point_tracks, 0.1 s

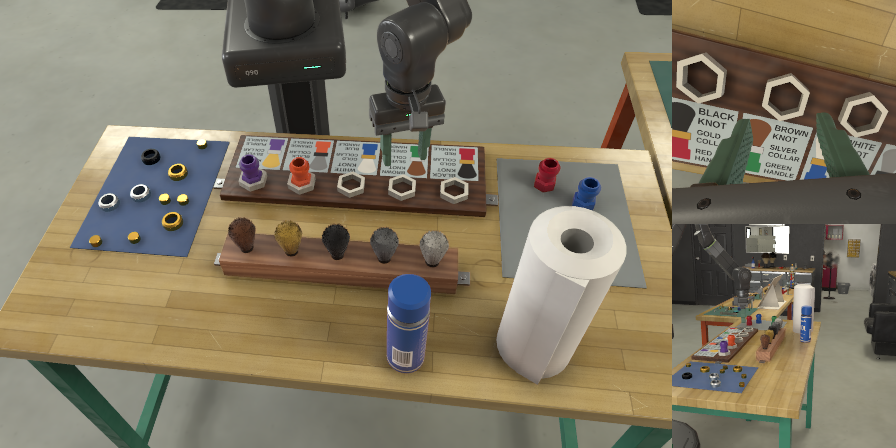R 117 -118 985, 6 64 77, -98 18 -8, 51. Camera 1566, -6 -64 -77
0: (406.3, 96.6, 0.893)
1: (423.9, 149.8, 0.987)
2: (383.3, 157.0, 0.982)

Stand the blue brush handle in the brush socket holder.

0: (439.4, 99.3, 0.886)
1: (455.0, 153.1, 0.980)
2: (413.6, 159.2, 0.977)
